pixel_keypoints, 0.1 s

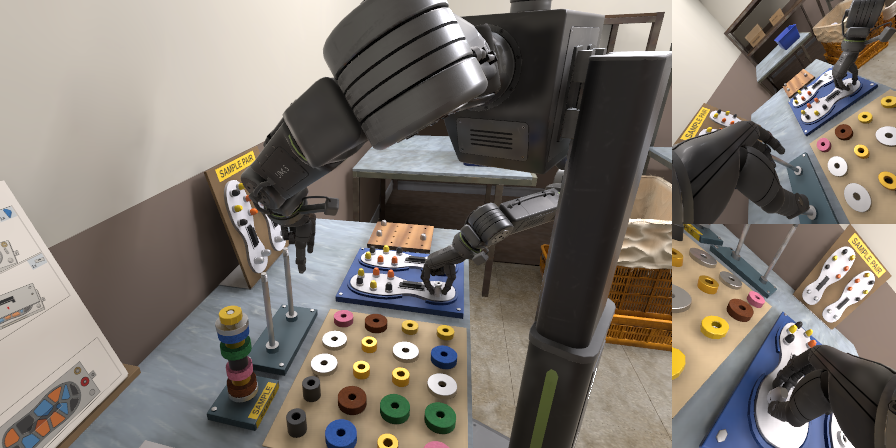R 239 153 956, 3 92 39, -91 -14 38, 14, tips 12 24 105, 21 50 105, 6 52 106, -8 33 49, -18 33 44. L -52 57 711, 4 92 40, -14 40 -90, 38, tips 13 -5 104, 12 -73 105, 5 -36 63, -9 -33 55, -18 -33 50. Base. Camera 572, -3 -92 -40

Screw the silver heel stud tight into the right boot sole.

R604527498610599496592592502t500498500i500502500m500502500r500500500l500500500 L465450500466558503473537497t500501500i500499500m500500500r500500500l500500500
